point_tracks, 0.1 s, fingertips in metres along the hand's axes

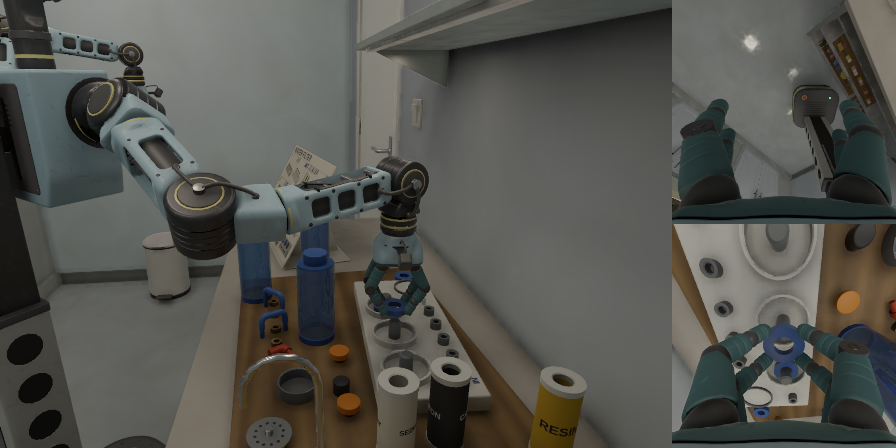R 103 138 752, 0 95 32, -100 1 -2, 25, tips 19 -21 130, 19 21 130, -19 21 130, -19 -21 130. L -604 -288 1333, 0 95 31, 84 17 -52, 112, tips 19 66 131, 19 -66 131, -19 -66 131, -19 66 131. Base. Camera 470, 0 -95 -32
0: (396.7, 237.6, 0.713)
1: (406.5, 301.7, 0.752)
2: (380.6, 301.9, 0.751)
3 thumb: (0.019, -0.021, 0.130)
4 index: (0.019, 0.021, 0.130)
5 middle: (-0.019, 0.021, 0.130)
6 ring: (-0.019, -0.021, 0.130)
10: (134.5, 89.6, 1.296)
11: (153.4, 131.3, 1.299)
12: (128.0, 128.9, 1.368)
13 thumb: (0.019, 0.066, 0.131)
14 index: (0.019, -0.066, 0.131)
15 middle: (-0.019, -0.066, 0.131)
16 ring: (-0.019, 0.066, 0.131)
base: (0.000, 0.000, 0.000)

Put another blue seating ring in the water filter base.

0: (397.4, 244.2, 0.710)
1: (403.2, 308.6, 0.748)
2: (385.6, 308.7, 0.748)
3 thumb: (0.018, -0.013, 0.128)
4 index: (0.019, 0.005, 0.125)
5 middle: (-0.019, 0.006, 0.125)
6 ring: (-0.019, -0.005, 0.125)
10: (135.0, 89.8, 1.297)
11: (153.8, 131.5, 1.300)
12: (128.4, 129.0, 1.369)
